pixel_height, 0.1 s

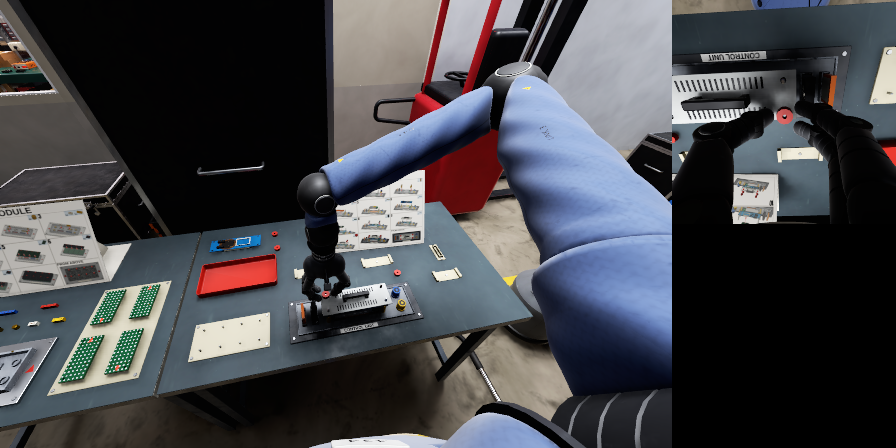R -32 662 405, 0 100 1, -100 0 -8, 26, tips 0 -25 176, 15 23 178, -15 24 178. Base. Head -12 43. Camera 773, 0 68 73, 100 0 0

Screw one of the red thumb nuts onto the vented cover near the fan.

R325291111500451500501t500500500i500500500m500500500 E499500
